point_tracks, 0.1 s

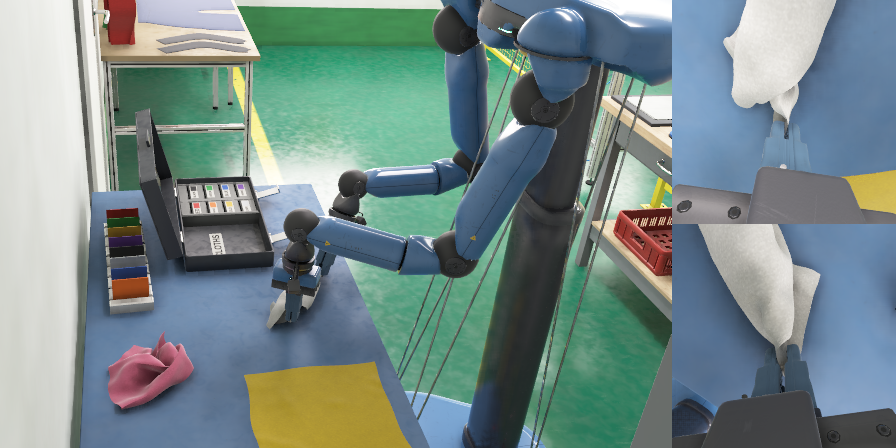R -35 111 1954, -35 92 17, -83 -39 40, 8. L -95 197 1742, -11 86 50, 97 21 -15, 2. Base. Camera 1102, 8 -86 -50
0: (337.7, 223.0, 1.934)
1: (325.4, 270.3, 1.948)
2: (316.1, 265.6, 1.960)
10: (296.4, 267.2, 1.683)
11: (296.4, 313.9, 1.740)
12: (286.8, 311.6, 1.744)
base: (0.000, 0.000, 0.000)

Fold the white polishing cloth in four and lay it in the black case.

0: (337.8, 223.0, 1.934)
1: (325.1, 270.1, 1.949)
2: (316.4, 265.7, 1.959)
10: (303.8, 269.1, 1.663)
11: (302.9, 315.9, 1.722)
12: (292.5, 314.0, 1.723)
